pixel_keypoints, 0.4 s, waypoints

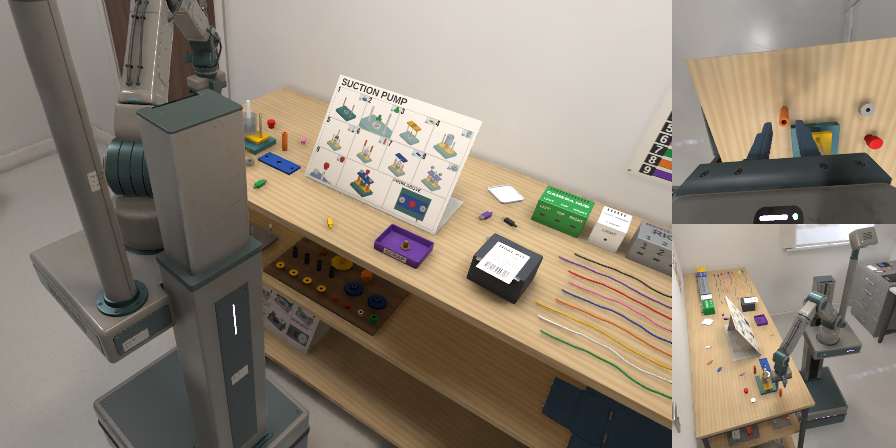R -390 -345 1465, -8 79 61, 58 -46 67, 33. Base. Camera 751, 7 -78 -62

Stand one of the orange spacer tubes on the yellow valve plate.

R372297520 B500500500
